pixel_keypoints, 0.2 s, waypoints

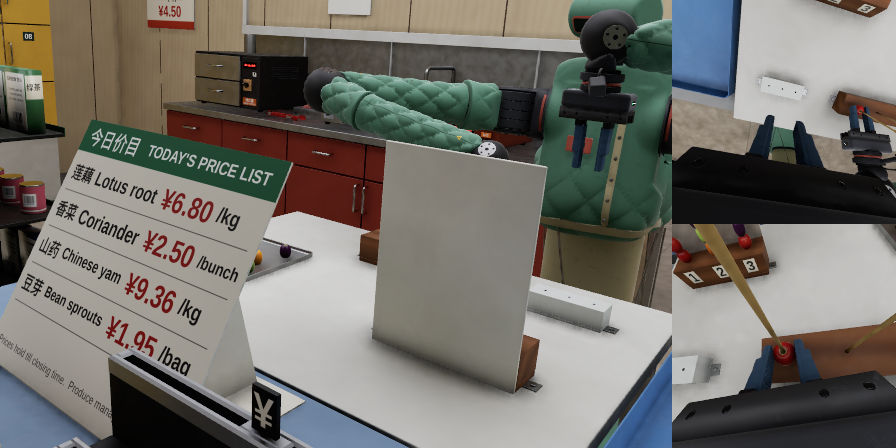R 241 34 1315, -43 82 -38, -83 -20 52, 29. L 437 -107 1115, -5 96 28, -78 -21 59, 28. Base. Camera 476, 5 -96 -28

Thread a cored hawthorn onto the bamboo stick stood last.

R636459502630535499601525506 L761302500 B500500500
